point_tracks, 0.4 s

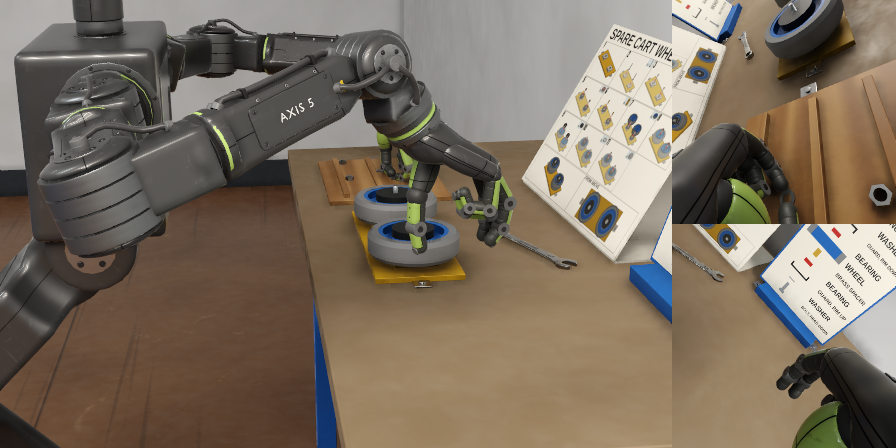R 127 13 1172, 1 95 31, 93 -12 34, 65, tips 15 7 124, 24 87 125, 7 87 125, -10 40 66, -21 39 59. L 107 -73 1884, 3 96 29, -47 -25 85, 5, tips 17 -29 106, 19 -55 108, 6 -44 74, -10 -40 66, -21 -39 60. Base. Camera 508, -2 -95 -31
0: (455.8, 126.3, 1.136)
1: (417.6, 240.5, 1.158)
2: (488.4, 230.6, 1.187)
3: (0.015, 0.007, 0.124)
4: (0.024, 0.087, 0.125)
5: (0.007, 0.087, 0.125)
6: (-0.010, 0.040, 0.066)
7: (-0.021, 0.039, 0.059)
10: (396.4, 112.3, 1.849)
11: (393.3, 179.1, 1.895)
12: (400.9, 182.2, 1.874)
13: (0.017, -0.029, 0.106)
14: (0.019, -0.055, 0.108)
15: (0.006, -0.044, 0.074)
16: (-0.010, -0.040, 0.066)
17: (-0.021, -0.039, 0.060)
base: (0.000, 0.000, 0.000)

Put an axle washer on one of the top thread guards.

0: (455.9, 126.1, 1.136)
1: (417.7, 240.3, 1.159)
2: (488.6, 230.4, 1.187)
10: (396.0, 109.4, 1.848)
11: (393.5, 176.7, 1.892)
12: (399.5, 179.2, 1.875)
13: (0.018, -0.033, 0.104)
14: (0.020, -0.051, 0.106)
15: (0.007, -0.044, 0.069)
16: (-0.010, -0.040, 0.061)
17: (-0.020, -0.039, 0.056)
